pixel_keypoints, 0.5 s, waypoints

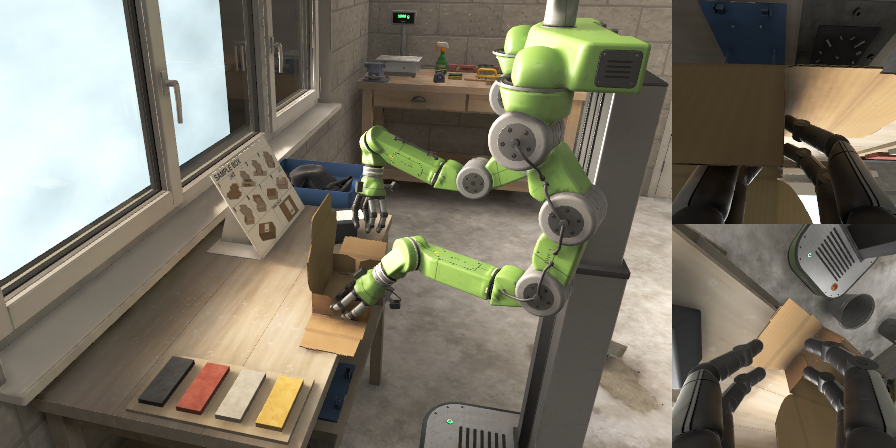R 96 6 1628, -8 98 19, 47 21 -86, 45, tips 18 -30 147, 18 31 146, -18 30 147, -18 -31 147. L 10 219 1384, -66 59 47, -24 42 -87, 0, tips 19 4 145, 18 -8 146, -18 -8 145, -18 4 146. Base. Camera 822, 0 -90 -43

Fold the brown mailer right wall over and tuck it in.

R539439552524493535547497554t500500500i500500500m500499500r500500500 L535590501502631501504625501t500470479i500544466m500541467r500457464 B500500500
